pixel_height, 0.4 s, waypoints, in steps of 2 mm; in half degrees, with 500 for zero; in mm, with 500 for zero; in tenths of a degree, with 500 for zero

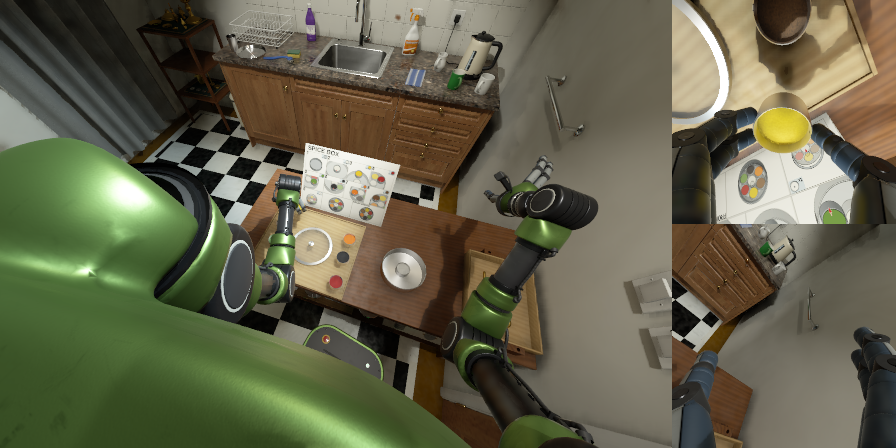R 504 478 434, 49 29 82, 51 -86 -1, 126, tips 0 -75 146, 12 74 147, -12 74 147. L -172 826 598, 12 99 6, -49 0 87, 49, tips 0 33 145, 12 -33 147, -12 -33 147. Base. Camera 1729, 0 86 52, 100 0 0

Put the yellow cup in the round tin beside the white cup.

R514179625500500500500t500500500i500500500m500500500 L330217454500481500485t500492498i500508499m500508499 B500500500
